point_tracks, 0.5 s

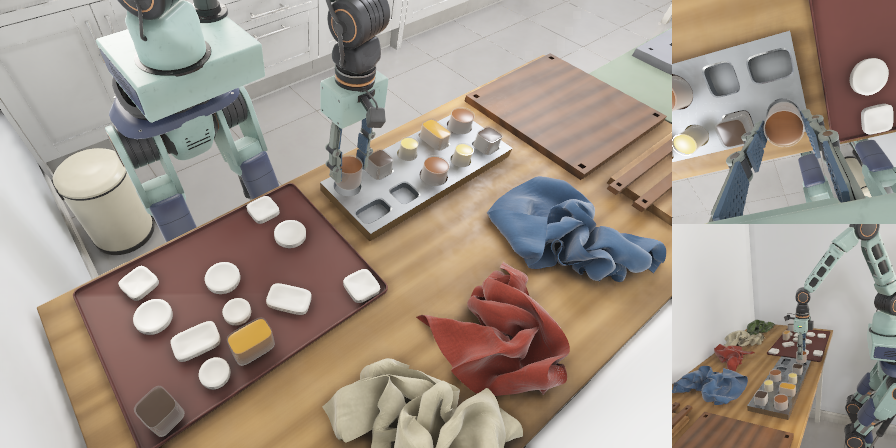R 25 -114 836, -2 62 78, -79 46 -40, 51. Base. Camera 669, 2 -62 -78
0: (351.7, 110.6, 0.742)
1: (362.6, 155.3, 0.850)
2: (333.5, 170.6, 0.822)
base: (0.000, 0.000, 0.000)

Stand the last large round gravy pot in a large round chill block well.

0: (351.1, 116.5, 0.753)
1: (360.0, 160.8, 0.859)
2: (335.3, 174.2, 0.835)
